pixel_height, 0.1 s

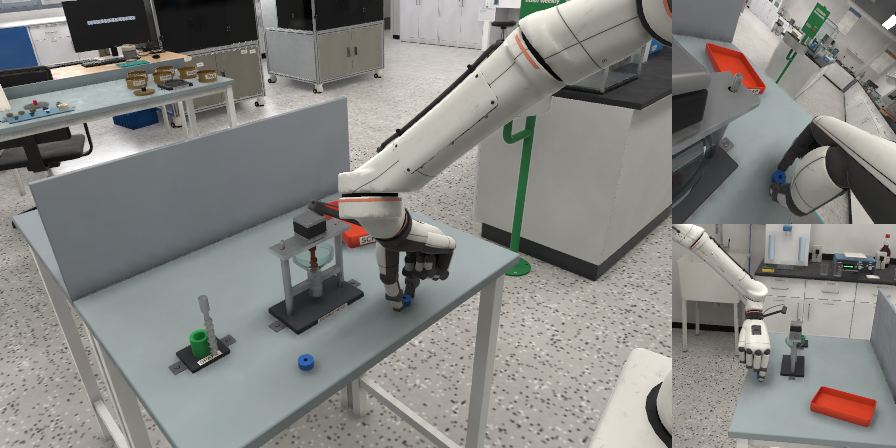R 97 552 756, 0 100 0, 61 0 79, 10, tips 22 44 177, 22 86 178, 10 64 89, -14 62 79, -31 60 72. Base. Camera 574, -2 47 88, 100 5 0

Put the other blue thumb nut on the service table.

R404293022500500500490t500502500i500500500m499497506r499500500l501500500 B500500500
